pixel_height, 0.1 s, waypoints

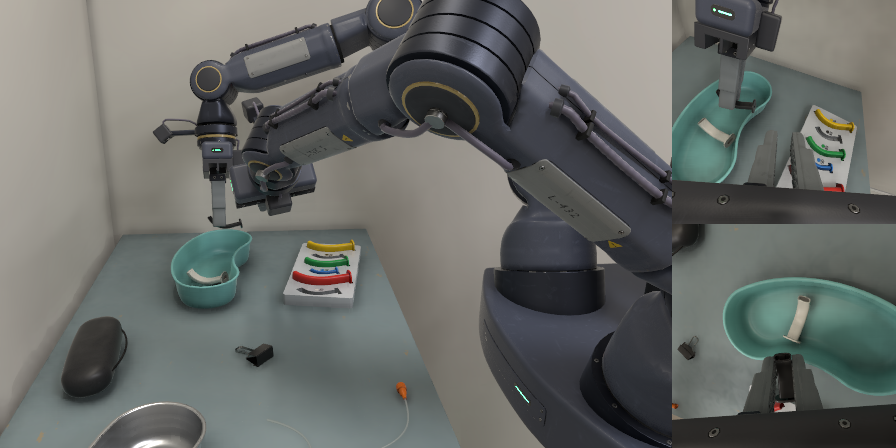R -188 344 961, 5 93 -36, -19 36 91, 15. L -96 289 893, -13 58 80, 95 -15 27, 12. Camera 453, 0 34 94, 100 -1 0

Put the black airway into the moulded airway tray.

R242210129467506492496 L269203155500500500500
